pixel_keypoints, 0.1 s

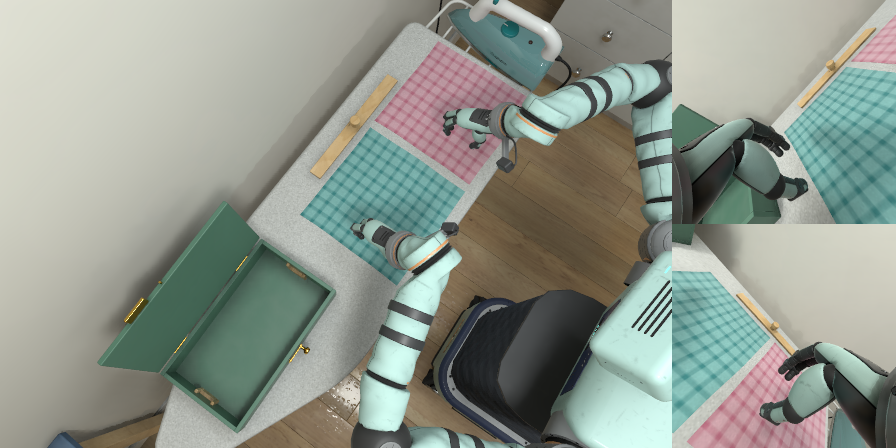R 255 -176 1001, 1 24 97, -81 -57 15, 43, tips 13 12 105, 18 67 105, 3 68 105. L 78 32 953, 0 24 97, 81 57 -14, 42, tips 13 -12 104, 18 -67 105, 4 -68 105. Base. Camera 1921, -1 -25 -97

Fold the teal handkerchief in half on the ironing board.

R614345526609391525591373522t500505500i500496500m500497500 L531495532537526530519508527t500494500i500504500m500503500
